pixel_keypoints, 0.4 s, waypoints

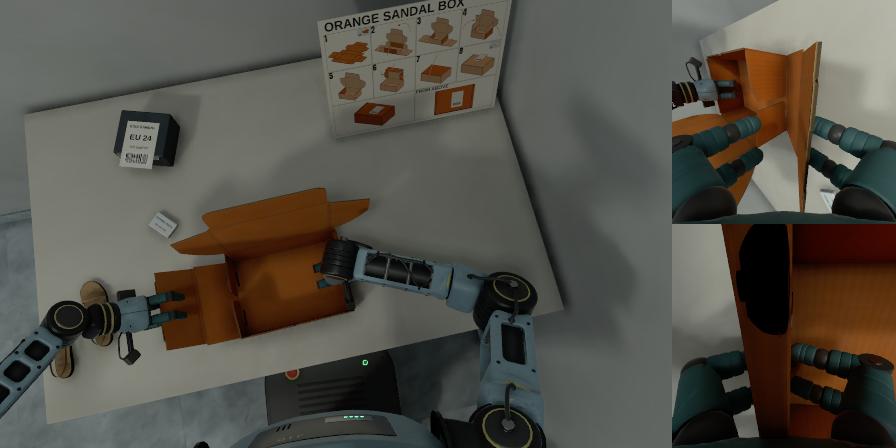R 17 113 1108, 5 21 98, -97 24 0, 6, tips 19 -10 105, 19 12 107, -19 12 106, -19 -9 105. L -323 175 985, 69 0 72, -69 31 66, 41, tips 19 29 113, 19 -28 113, -19 -29 113, -19 29 113. Base. Camera 1118, 0 -22 -98

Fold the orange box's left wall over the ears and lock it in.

R502563506510571505502574506t500504496i500499499m500498499r500507495 L312623464373610446380602432t500500500i500500500m500500500r500500500 B500500500
